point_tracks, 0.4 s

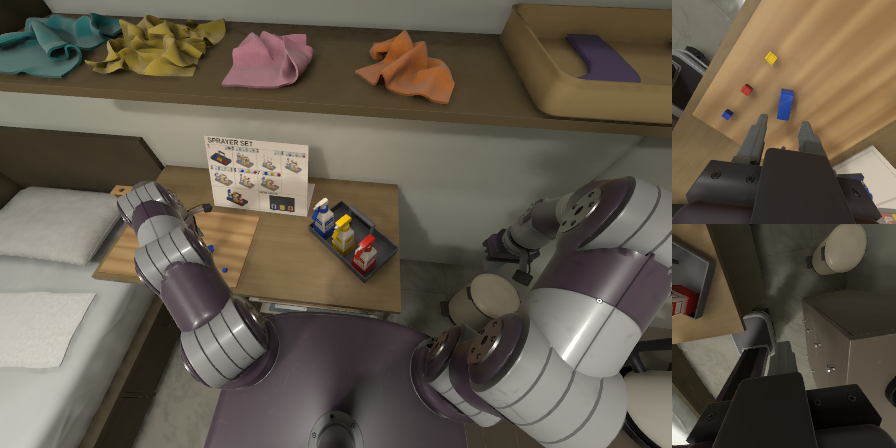R 404 111 674, 0 54 84, 99 9 -6, 0. L -502 62 943, 1 56 83, -43 -75 51, 46. Base. Camera 916, 0 -55 -84
0: (514.9, 243.4, 0.574)
1: (484.2, 264.7, 0.675)
2: (492.0, 265.4, 0.674)
10: (182.3, 221.4, 0.843)
11: (197.5, 232.9, 0.959)
12: (200.3, 246.8, 0.926)
base: (0.000, 0.000, 0.000)

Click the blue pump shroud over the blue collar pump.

0: (515.3, 243.6, 0.574)
1: (484.5, 264.8, 0.675)
2: (492.4, 265.6, 0.674)
10: (183.5, 223.1, 0.850)
11: (198.2, 234.1, 0.967)
12: (201.1, 248.0, 0.934)
